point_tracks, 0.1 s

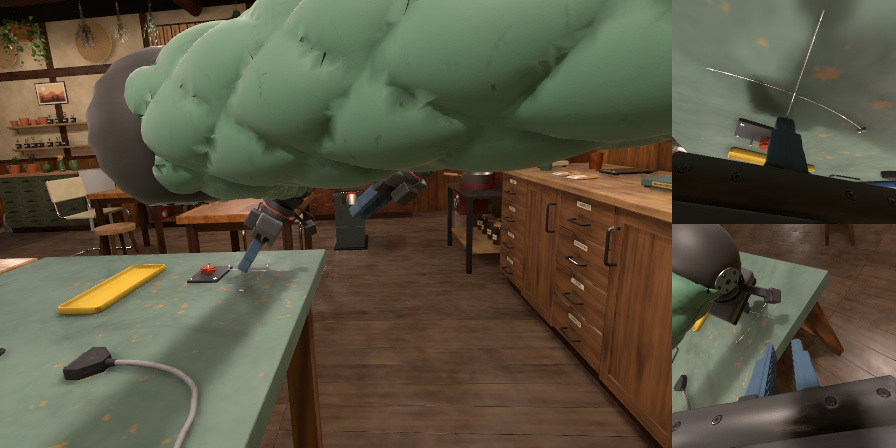R 49 -24 759, -64 58 50, 69 15 70, 20. L -190 85 820, -52 85 11, 13 20 -97, 0. Camera 274, -6 -97 -22
0: (405.5, 169.8, 0.699)
1: (353.4, 208.6, 0.745)
2: (366.8, 212.1, 0.773)
10: (272.6, 214.9, 0.807)
11: (243.3, 265.5, 0.810)
12: (244.3, 262.6, 0.830)

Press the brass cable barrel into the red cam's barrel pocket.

0: (405.5, 169.7, 0.699)
1: (353.4, 208.4, 0.745)
2: (366.7, 212.0, 0.773)
10: (273.1, 215.5, 0.812)
11: (243.8, 265.9, 0.813)
12: (244.4, 263.0, 0.832)
